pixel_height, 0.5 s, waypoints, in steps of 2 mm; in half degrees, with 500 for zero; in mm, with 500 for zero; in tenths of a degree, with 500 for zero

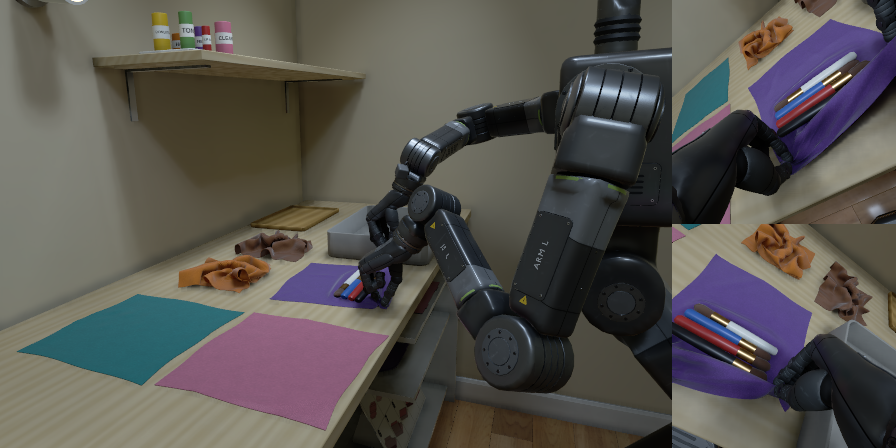R 113 329 1090, 14 97 -18, -91 20 37, 0, tips 13 43 124, 19 53 126, 3 51 126, -12 47 121, -28 49 109. L 82 377 905, 3 100 4, 94 -1 -35, 0, tips 11 -41 122, 18 -52 123, 6 -45 63, -10 -43 56, -22 -42 51. Base. Camera 1191, 0 24 97, 100 2 0

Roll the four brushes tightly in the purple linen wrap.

R387248431t505523490i500483493m501493497r500500500l500501500 L380290417t507477490i503522489m500500500r500500500l501500500 B500500500
